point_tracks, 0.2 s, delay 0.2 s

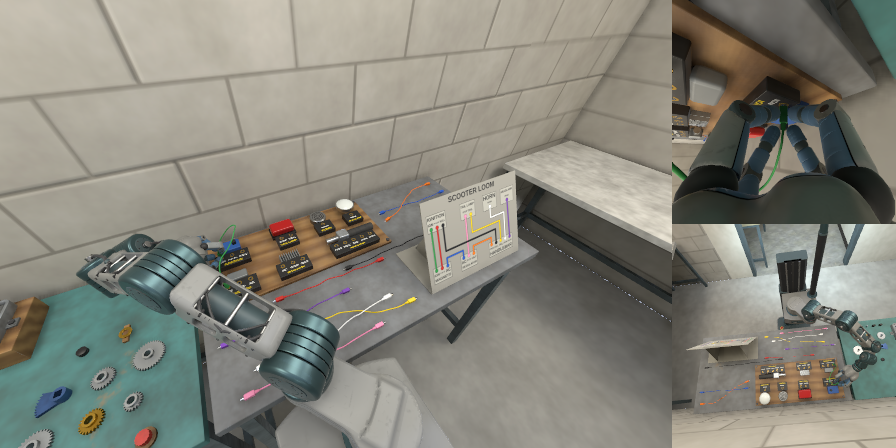R -404 101 833, 28 13 95, -43 -87 24, 20, tips 0 -20 159, 21 0 158, 0 19 157, -21 0 158. Base. Head -28 42. Camera 1555, 0 -74 -67
0: (184.2, 252.5, 0.718)
1: (216.6, 258.4, 0.828)
2: (212.9, 247.7, 0.837)
3: (0.000, -0.020, 0.159)
4: (0.021, 0.000, 0.158)
5: (0.000, 0.019, 0.157)
6: (-0.021, 0.000, 0.158)
base: (0.000, 0.000, 0.000)
head: (-0.483, 0.740)

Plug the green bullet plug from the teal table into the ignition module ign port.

0: (184.0, 252.4, 0.719)
1: (215.7, 256.2, 0.830)
2: (213.5, 249.6, 0.836)
3: (0.000, -0.013, 0.156)
4: (0.013, 0.000, 0.156)
5: (0.000, 0.013, 0.155)
6: (-0.013, 0.000, 0.155)
